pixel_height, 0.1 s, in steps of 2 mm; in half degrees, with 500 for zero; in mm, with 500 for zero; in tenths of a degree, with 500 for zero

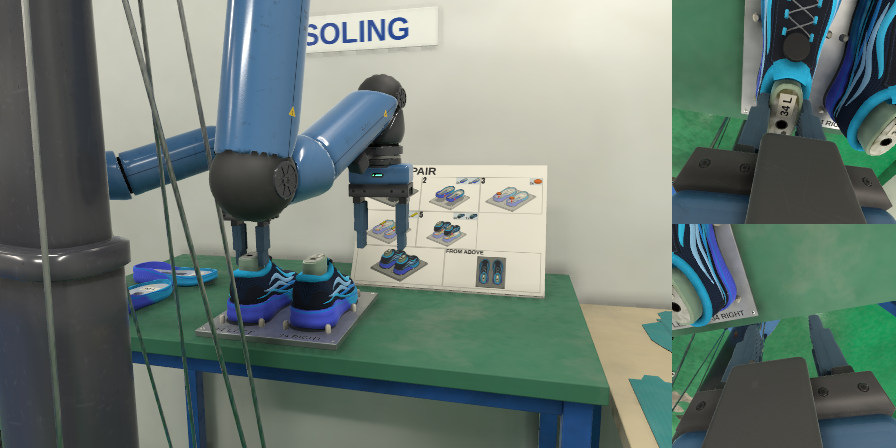R 70 179 896, 0 100 1, 96 0 -29, 54. L -159 232 1018, 1 100 1, 96 0 -28, 32. Base. Camera 1205, 0 17 99, 100 2 0

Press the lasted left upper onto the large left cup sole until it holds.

R381239513 L251254490501500501488 B500500500
